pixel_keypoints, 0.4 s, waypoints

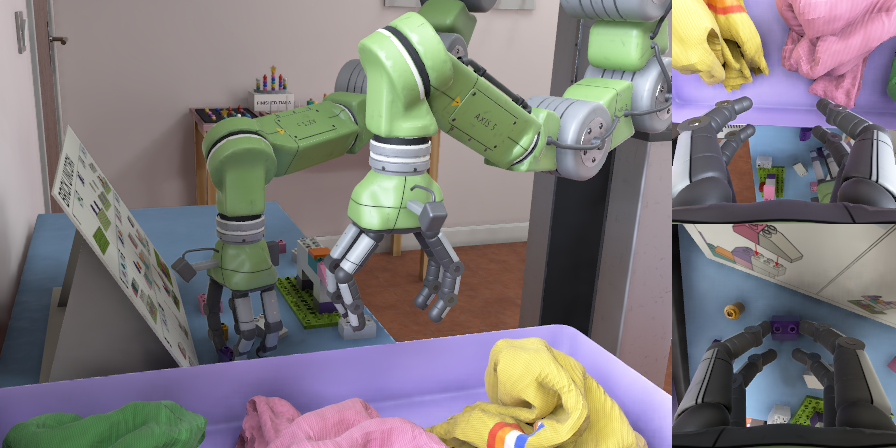R -121 159 971, -2 96 29, -60 -24 76, 27, tips 19 -20 148, 18 23 148, -18 17 146, -18 -17 146. L 58 88 782, -3 96 29, -95 6 -31, 70, tips 18 43 145, 18 -43 145, -18 -43 146, -18 43 146. Base. Camera 460, 3 -96 -29

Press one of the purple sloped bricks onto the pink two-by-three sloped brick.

R405542497412679504401666491t500531483i500456475m500465480r500535480 L559459500512630501592618500t500499499i500499501m500500500r500500500 B500500500
